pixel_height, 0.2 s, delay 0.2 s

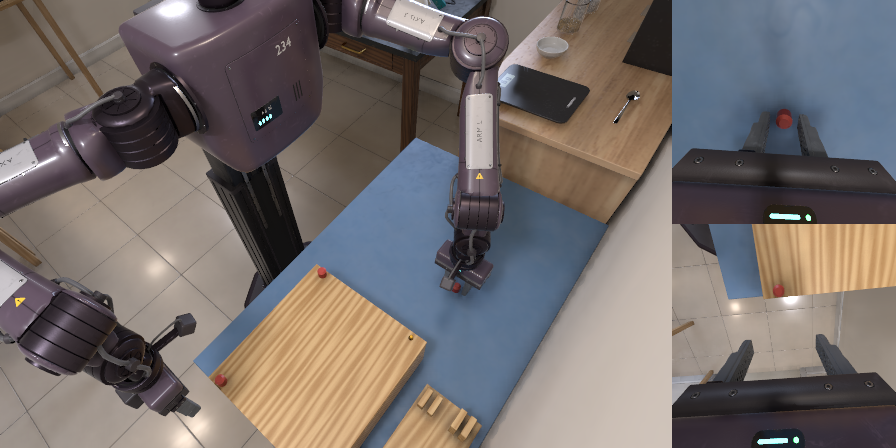R -345 696 177, 0 100 0, 76 0 -65, 78. L 193 880 447, 0 100 0, -76 0 65, 34. Base. Camera 901, -8 80 59, 99 10 0

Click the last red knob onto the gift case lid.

R165397219500500500500 L456285016500500500500 B500500500
